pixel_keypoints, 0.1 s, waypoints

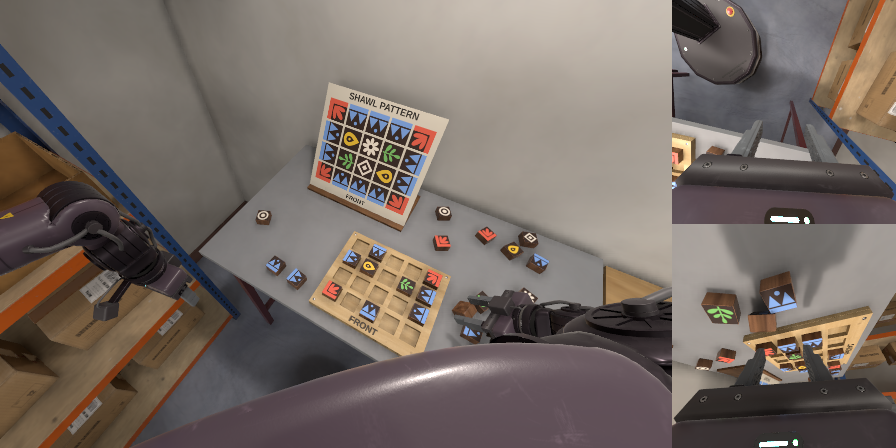R 305 200 633, -45 11 89, -70 58 -42, 53. L -341 155 596, 0 59 81, -94 -28 20, 60. Base. Camera 1517, 0 -58 -81

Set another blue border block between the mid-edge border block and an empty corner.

R700660501649614495633646497 L314567501329595501359613501 B500500500
